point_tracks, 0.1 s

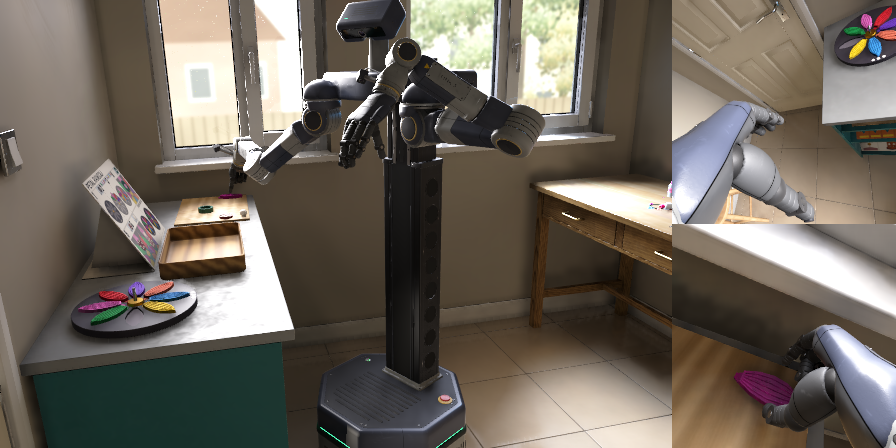R -443 -151 2327, -24 94 25, -10 -28 96, 35, tips 15 12 124, 15 81 125, 6 43 74, -10 40 66, -21 39 60. L 60 -145 1205, 4 96 28, 74 -22 63, 96, tips 15 12 123, 21 -106 124, 4 -106 125, -13 -107 122, -28 -104 102. Base. Camera 547, -4 -96 -28
0: (235.9, 159.9, 2.298)
1: (229.9, 188.7, 2.301)
2: (230.9, 185.9, 2.354)
3: (0.015, 0.012, 0.124)
4: (0.015, 0.081, 0.125)
5: (0.006, 0.043, 0.074)
6: (-0.010, 0.040, 0.066)
7: (-0.021, 0.039, 0.060)
10: (361.2, 100.6, 1.171)
11: (380.8, 153.0, 1.242)
12: (343.0, 160.4, 1.168)
13: (0.015, 0.012, 0.123)
14: (0.021, -0.106, 0.124)
15: (0.004, -0.106, 0.125)
16: (-0.013, -0.107, 0.122)
17: (-0.028, -0.104, 0.102)
base: (0.000, 0.000, 0.000)

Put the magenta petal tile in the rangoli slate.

0: (236.0, 160.7, 2.297)
1: (229.9, 189.6, 2.301)
2: (231.0, 186.7, 2.353)
3: (0.015, 0.011, 0.124)
5: (0.006, 0.043, 0.073)
10: (361.4, 100.5, 1.171)
11: (380.8, 152.9, 1.242)
12: (343.1, 160.2, 1.169)
